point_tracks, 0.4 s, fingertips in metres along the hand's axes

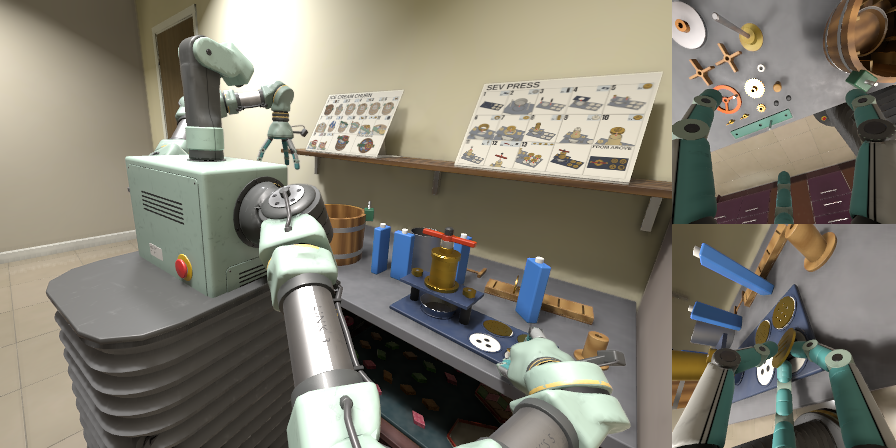R 349 243 559, 36 20 91, -20 97 -13, 17, tips 0 -17 147, 14 9 146, -14 9 146. L -205 -224 1142, -4 96 28, 80 20 -57, 142, tips 0 82 147, 71 -41 147, -71 -41 147. Base. Camera 1213, 4 -96 -28
0: (543.6, 372.9, 0.450)
1: (527.5, 346.0, 0.562)
2: (525.1, 366.9, 0.557)
3 thumb: (0.000, -0.017, 0.147)
4 index: (0.014, 0.009, 0.146)
5 middle: (-0.014, 0.009, 0.146)
10: (279.7, 129.1, 1.108)
11: (295.8, 164.9, 1.096)
12: (265.4, 160.9, 1.188)
13 thumb: (0.000, 0.082, 0.147)
14 index: (0.071, -0.041, 0.147)
15 middle: (-0.071, -0.041, 0.147)
base: (0.000, 0.000, 0.000)

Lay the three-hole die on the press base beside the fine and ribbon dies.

0: (544.4, 374.3, 0.445)
1: (528.0, 346.8, 0.557)
2: (525.5, 368.1, 0.552)
5 middle: (-0.014, 0.008, 0.146)
10: (279.7, 129.0, 1.107)
11: (295.8, 164.8, 1.095)
12: (265.4, 160.8, 1.187)
